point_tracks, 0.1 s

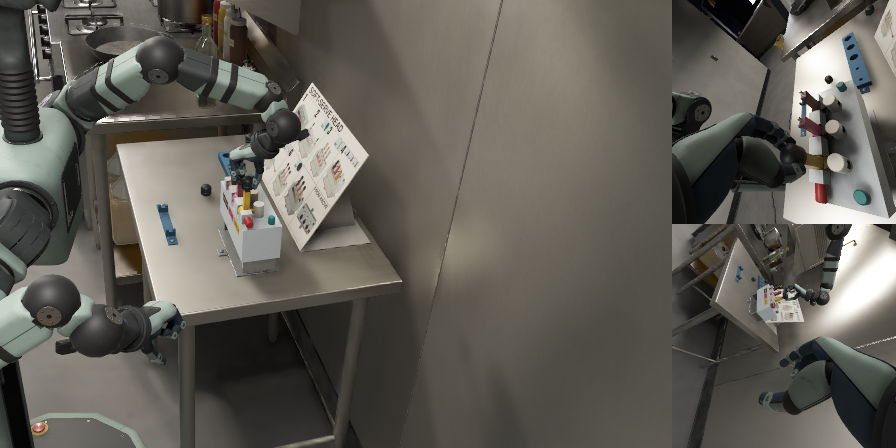R -265 189 1173, 23 68 70, 24 -73 64, 28, tips 13 11 104, 13 67 106, 5 37 62, -8 34 55. L -200 -96 1664, -10 82 57, 85 36 -37, 22, tips 12 -18 104, 20 -53 105, 5 -52 105, -9 -36 47. Base. Camera 1954, 10 -82 -56
0: (135.4, 296.5, 1.089)
1: (160.9, 355.8, 1.158)
2: (172.6, 330.3, 1.188)
3: (0.013, 0.011, 0.104)
4: (0.013, 0.067, 0.106)
5: (0.005, 0.037, 0.062)
6: (-0.008, 0.034, 0.055)
10: (247.3, 132.6, 1.596)
11: (253.1, 183.3, 1.656)
12: (238.0, 176.9, 1.672)
13: (0.012, -0.018, 0.104)
14: (0.020, -0.053, 0.105)
15: (0.005, -0.052, 0.105)
16: (-0.009, -0.036, 0.047)
base: (0.000, 0.000, 0.000)

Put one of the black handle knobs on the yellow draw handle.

0: (135.8, 295.5, 1.091)
1: (161.2, 355.0, 1.159)
2: (173.1, 329.3, 1.190)
3: (0.012, 0.011, 0.104)
4: (0.013, 0.067, 0.105)
5: (0.005, 0.037, 0.061)
10: (247.8, 133.0, 1.599)
11: (250.3, 182.6, 1.661)
12: (240.7, 178.4, 1.672)
13: (0.014, -0.036, 0.100)
14: (0.019, -0.043, 0.103)
15: (0.005, -0.044, 0.101)
